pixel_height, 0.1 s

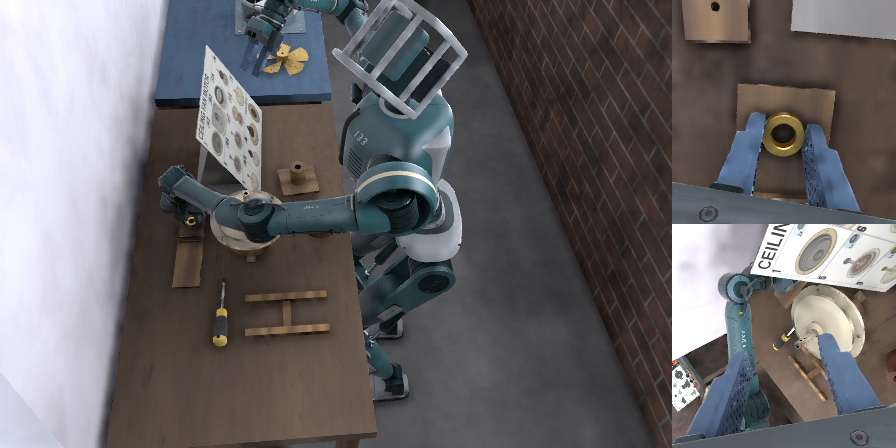R -194 982 1348, -40 71 -58, 41 71 58, 50. L -371 1347 1141, 3 98 22, 100 -1 -8, 29. Base. Camera 1371, 2 76 64, 100 -3 0

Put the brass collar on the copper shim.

L190218031500500500471 B500500500
